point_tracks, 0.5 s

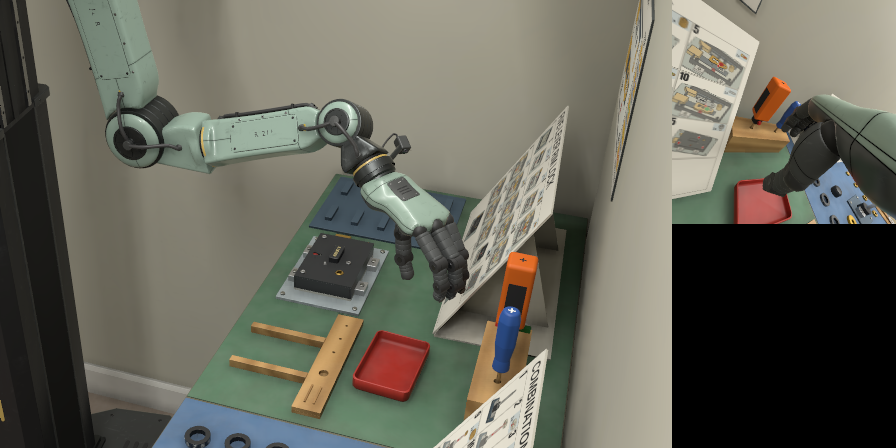R 142 78 1306, 16 93 32, 61 16 -77, 84, tips 20 4 149, 27 106 150, 5 109 150, -16 109 145. Base. Camera 899, 4 -86 -52
0: (419.3, 199.8, 1.268)
1: (406.2, 268.4, 1.347)
2: (455.0, 282.8, 1.266)
3: (0.020, 0.004, 0.149)
4: (0.027, 0.106, 0.150)
5: (0.005, 0.109, 0.150)
6: (-0.016, 0.109, 0.145)
base: (0.000, 0.000, 0.000)

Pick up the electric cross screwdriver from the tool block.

0: (446.9, 164.1, 1.218)
1: (431.8, 231.1, 1.302)
2: (457.7, 253.2, 1.233)
3: (0.020, 0.014, 0.149)
4: (0.027, 0.095, 0.150)
5: (0.005, 0.096, 0.150)
6: (-0.016, 0.095, 0.145)
